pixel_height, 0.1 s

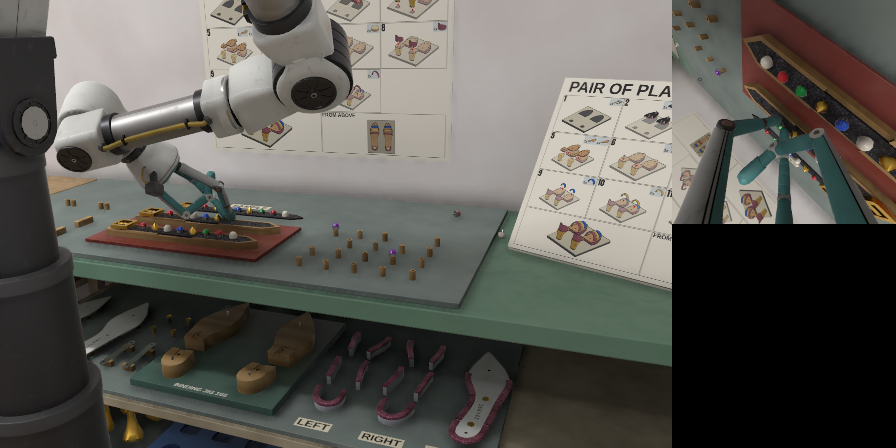R -207 321 1076, 56 71 43, -81 36 46, 33, tips 0 -11 200, -38 -22 123, -12 7 200. Base. Camera 361, -1 30 95, 100 3 0

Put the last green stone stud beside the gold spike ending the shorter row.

R224219036500500500485t500503499i500500500m504495498 B500500500
